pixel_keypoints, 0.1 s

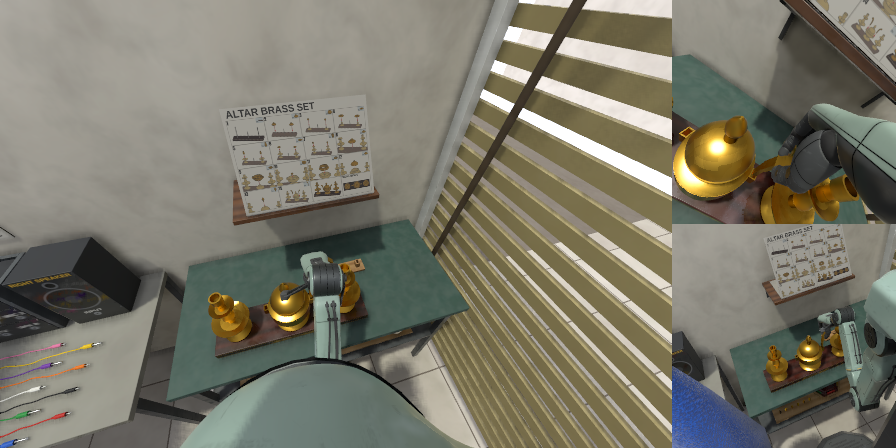R -77 190 782, -2 66 75, -24 -73 64, 8, tips 19 37 148, 21 72 150, 8 55 76, -13 51 67. Base. Head -12 46. Camera 936, 0 -69 -72

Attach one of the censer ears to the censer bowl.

R473557503476589507475582499t503515496i502486496m500499501r500500500 B500500500
